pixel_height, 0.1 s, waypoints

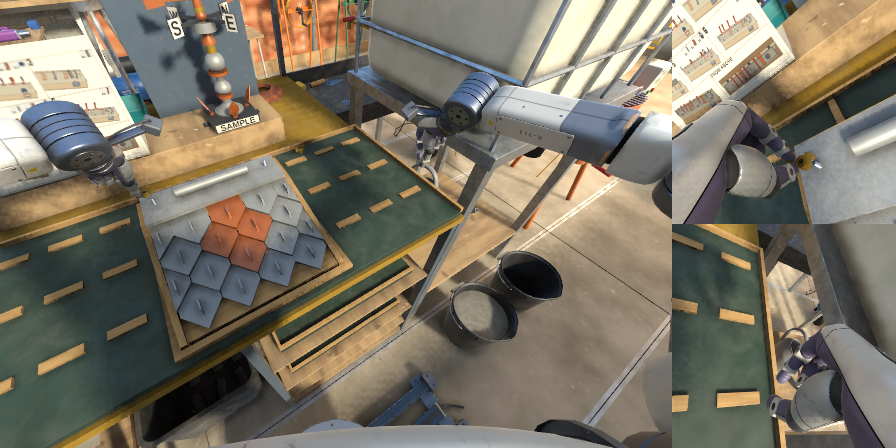R 221 418 583, 0 100 0, -3 0 100, 6, tips 15 32 124, 15 62 125, 6 44 75, -10 40 66, -21 39 60. L -429 392 430, -5 100 4, 63 6 -78, 0, tips 16 -41 124, 18 -54 125, 6 -45 63, -10 -43 56, -22 -42 51. Base. Camera 559, 0 76 65, 100 0 0

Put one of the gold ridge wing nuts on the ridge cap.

R421157142500501500501t500500500i500500500m500500500r500500500l500500499 L138191162505491506500t501489496i502514494m500500501r500500500l500500500 B500500500
